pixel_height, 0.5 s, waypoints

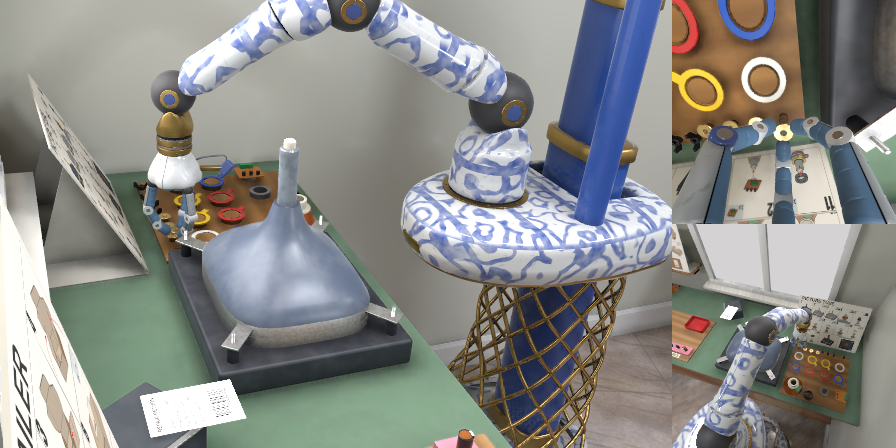R -236 663 1234, 0 100 0, -29 0 -96, 19, tips 0 -19 146, 15 8 146, -15 8 146. Base. Camera 711, 4 46 89, 100 -8 0

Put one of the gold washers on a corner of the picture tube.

R176196128500500500486t500503499i494497497m505499498 B500500500
